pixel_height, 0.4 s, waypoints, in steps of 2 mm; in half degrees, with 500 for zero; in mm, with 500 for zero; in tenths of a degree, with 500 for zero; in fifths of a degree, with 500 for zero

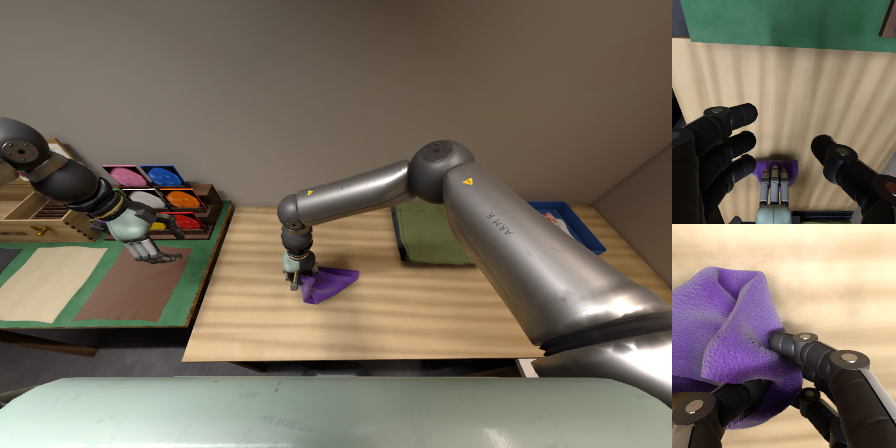R -112 668 309, -9 100 0, -100 -9 -4, 9, tips 0 -14 144, 23 -2 145, 0 13 147, -23 0 145. L -418 491 309, 24 97 3, 1 -4 100, 43, tips 0 31 145, 23 -29 147, 0 -30 146, -23 -29 146. Base. Head 0 52. Camera 1490, 0 79 61, 100 0 0

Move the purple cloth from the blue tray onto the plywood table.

R297275408500500498491t500526486i500490494m500483493r500490495 L172245499500500500499t500501500i500500500m500500500r500500500 B500500500
